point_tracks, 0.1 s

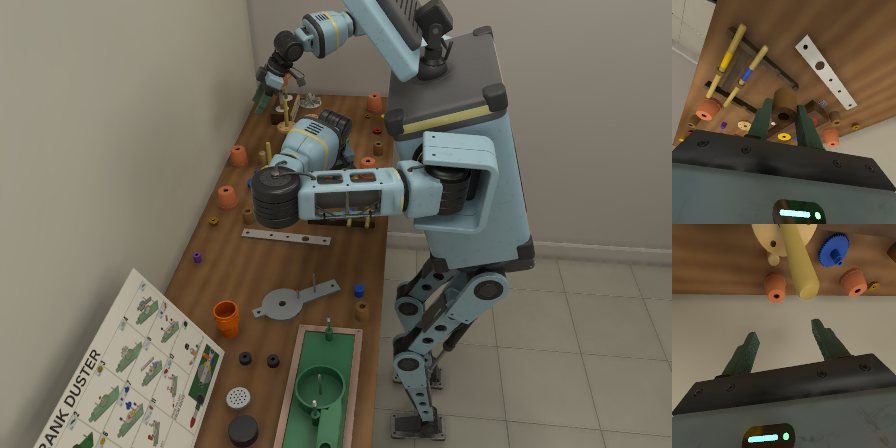R -244 -373 1722, -50 72 48, 20 64 -75, 74. L -22 -110 1474, -8 57 82, -93 26 -27, 32. Base. Camera 1877, -2 -76 -65
0: (274.1, 70.9, 1.665)
1: (255.4, 96.6, 1.757)
2: (258.2, 110.9, 1.687)
10: (330.1, 151.4, 1.376)
11: (317.9, 184.3, 1.466)
12: (335.9, 179.6, 1.481)
base: (0.000, 0.000, 0.000)

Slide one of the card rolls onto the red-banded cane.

0: (263.4, 73.4, 1.684)
1: (244.0, 100.7, 1.768)
2: (251.3, 114.3, 1.702)
10: (320.6, 136.9, 1.371)
11: (308.1, 172.1, 1.457)
12: (324.5, 166.1, 1.476)
